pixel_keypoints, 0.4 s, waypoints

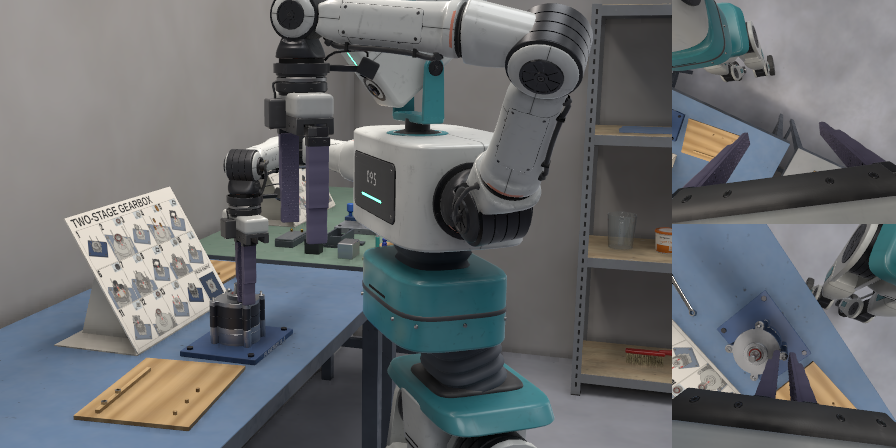R -175 142 1746, 0 98 20, 45 18 -88, 16. L -43 -2 1142, 0 98 20, 28 19 -94, 128. Base. Camera 1450, 0 -98 -20

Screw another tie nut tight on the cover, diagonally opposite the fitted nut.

R409517500409605496412609504 L465357500 B500500500
